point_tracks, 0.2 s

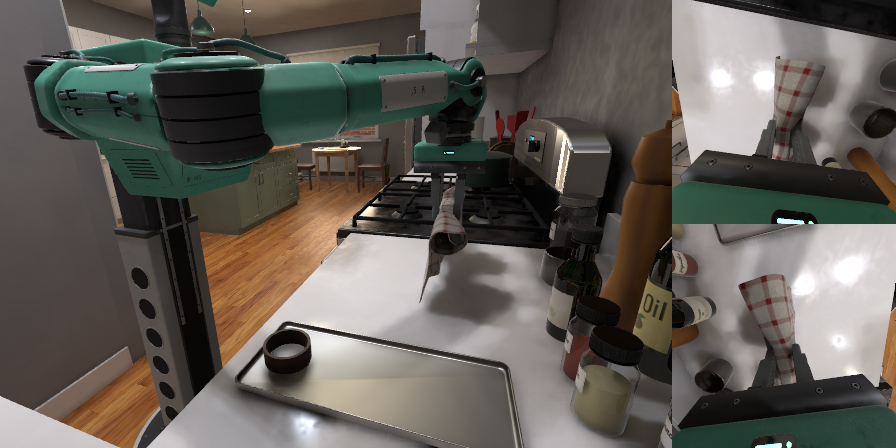R 195 -21 575, 5 95 32, -93 -7 36, 24. L 233 -51 672, 4 95 31, 93 7 -36, 23. Base. Camera 320, -4 -95 -30
0: (449.4, 141.8, 0.537)
1: (458.7, 212.1, 0.567)
2: (432.5, 210.7, 0.583)
10: (451.4, 138.5, 0.635)
11: (458.8, 198.9, 0.664)
12: (436.6, 197.9, 0.680)
base: (0.000, 0.000, 0.000)

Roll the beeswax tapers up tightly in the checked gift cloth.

0: (447.2, 145.7, 0.540)
1: (455.0, 215.5, 0.570)
2: (432.5, 214.2, 0.584)
10: (449.2, 141.5, 0.638)
11: (455.3, 201.4, 0.668)
12: (435.9, 200.5, 0.682)
